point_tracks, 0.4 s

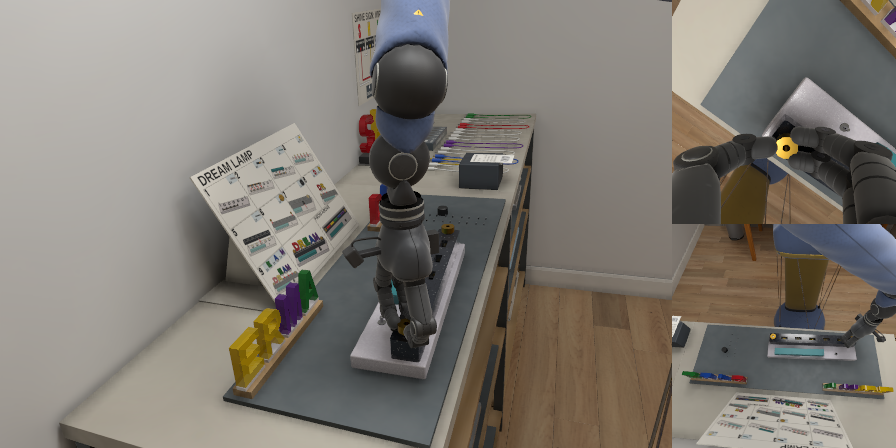R 106 158 777, 9 92 39, -23 -36 91, 12, tips 0 -19 158, 15 17 159, -15 16 159. Base. Camera 1392, -9 -92 -39
0: (403.1, 257.7, 0.731)
1: (410.6, 336.4, 0.763)
2: (402.9, 324.5, 0.792)
3: (0.000, -0.019, 0.158)
4: (0.015, 0.017, 0.159)
5: (-0.015, 0.016, 0.159)
base: (0.000, 0.000, 0.000)

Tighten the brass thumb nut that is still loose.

0: (401.2, 256.9, 0.732)
1: (401.4, 333.4, 0.770)
2: (407.9, 326.5, 0.785)
3: (0.000, -0.010, 0.153)
4: (0.015, 0.010, 0.156)
5: (-0.015, 0.011, 0.157)
